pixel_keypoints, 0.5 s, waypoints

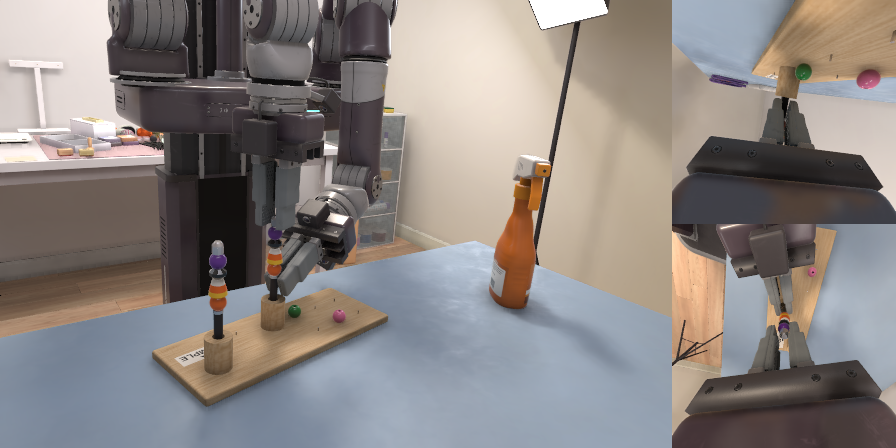R -72 -10 601, -6 95 30, 89 19 -41, 18. L -70 71 639, -46 59 -66, 88 20 -43, 9. Base. Camera 330, 6 -95 -30

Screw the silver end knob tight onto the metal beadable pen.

R442333499425489470452484529 L489498500450585503437579497
